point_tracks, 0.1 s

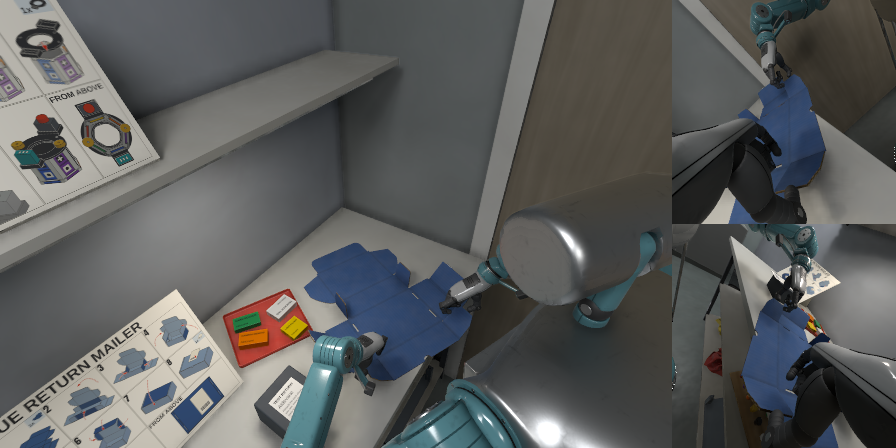R 342 250 1015, -1 79 61, -99 6 -10, 30, tips 14 15 107, 16 76 108, 6 44 74. L 92 352 912, 11 74 66, -59 58 -56, 29, tips 15 -15 107, 16 -76 107, 6 -43 74. Base. Camera 881, -6 -79 -61
0: (467.0, 282.5, 0.942)
1: (465.5, 311.4, 1.017)
2: (448.4, 312.9, 1.013)
3: (0.014, 0.015, 0.107)
4: (0.016, 0.076, 0.108)
5: (0.006, 0.044, 0.074)
10: (369.0, 337.5, 0.832)
11: (366.1, 370.8, 0.898)
12: (376.6, 355.2, 0.925)
13: (0.015, -0.015, 0.107)
14: (0.016, -0.076, 0.107)
15: (0.006, -0.043, 0.074)
base: (0.000, 0.000, 0.000)

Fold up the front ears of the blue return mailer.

0: (459.6, 282.4, 0.923)
1: (457.6, 312.5, 0.997)
2: (441.7, 312.7, 0.995)
3: (0.017, 0.020, 0.105)
10: (378.8, 327.3, 0.834)
11: (376.4, 360.7, 0.900)
12: (384.3, 346.1, 0.927)
13: (0.018, -0.020, 0.104)
